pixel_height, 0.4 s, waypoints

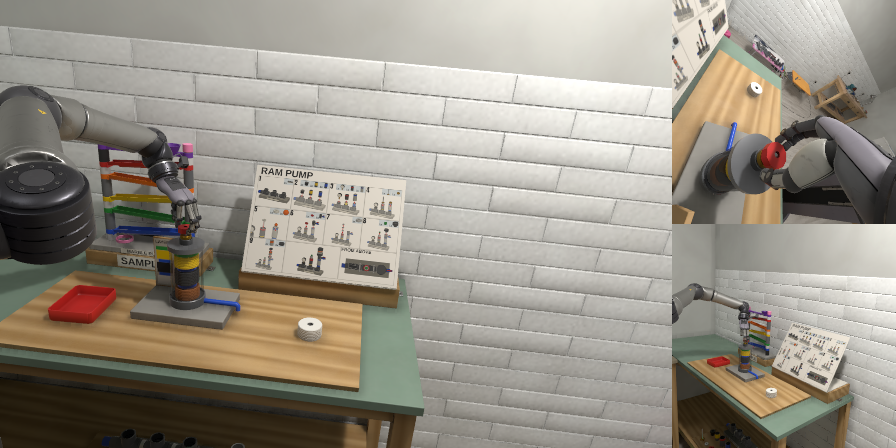R -316 379 944, 0 100 0, 80 0 -60, 36, tips 13 14 105, 21 63 105, 6 64 106, -9 36 47. Base. Camera 611, 3 34 94, 100 -9 0

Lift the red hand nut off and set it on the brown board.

R184226230500622500503t500499500i500502500m500502500r501497507 B500500500
